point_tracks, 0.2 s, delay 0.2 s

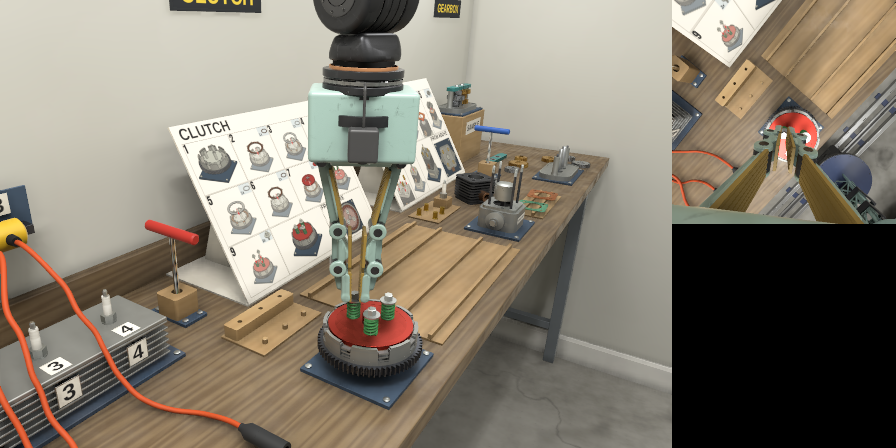R 25 72 679, -2 93 36, 100 2 1, 9. Camera 1250, 2 -93 -36
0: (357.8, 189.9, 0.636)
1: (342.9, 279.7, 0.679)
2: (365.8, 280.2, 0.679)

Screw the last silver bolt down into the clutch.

0: (357.9, 190.0, 0.636)
1: (346.5, 279.3, 0.680)
2: (362.1, 280.7, 0.678)
